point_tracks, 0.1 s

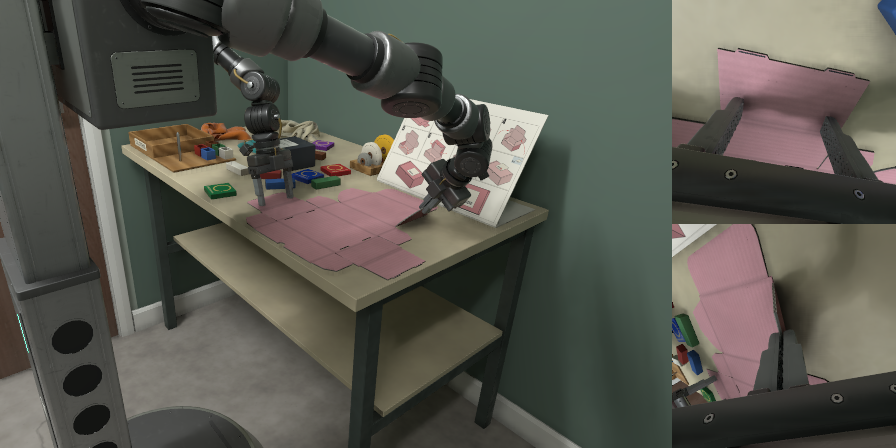R 221 -42 1223, -34 51 79, 52 80 -29, 2. L -161 -71 1334, 14 96 23, 76 -25 60, 80. Base. Camera 521, 3 -91 -42
0: (450.7, 177.6, 1.129)
1: (422.5, 202.5, 1.227)
2: (427.6, 209.6, 1.220)
10: (267.5, 151.9, 1.306)
11: (290.1, 192.5, 1.364)
12: (259.2, 200.8, 1.304)
base: (0.000, 0.000, 0.000)

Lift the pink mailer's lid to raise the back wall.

0: (448.5, 178.5, 1.112)
1: (421.6, 200.8, 1.215)
2: (426.5, 207.3, 1.211)
10: (267.4, 154.6, 1.309)
11: (290.0, 195.1, 1.366)
12: (258.9, 203.3, 1.307)
